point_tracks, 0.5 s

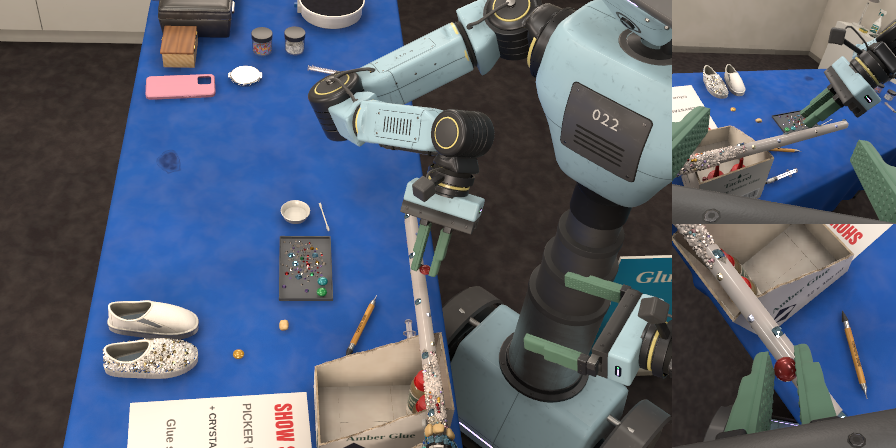R 137 62 1381, -23 93 29, -92 -31 26, 18. L 281 113 1166, -80 -26 53, 57 -61 55, 110. Camera 2000, 4 -69 -72
0: (445.7, 189.8, 1.347)
1: (436.6, 267.9, 1.377)
2: (413.3, 260.0, 1.386)
10: (646.2, 341.6, 1.102)
11: (575.2, 278.1, 1.202)
12: (531.4, 345.5, 1.130)

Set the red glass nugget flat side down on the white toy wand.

0: (443.9, 193.4, 1.356)
1: (433.8, 270.5, 1.387)
2: (413.2, 263.6, 1.395)
10: (646.0, 341.6, 1.102)
11: (575.0, 278.1, 1.202)
12: (531.2, 345.5, 1.131)
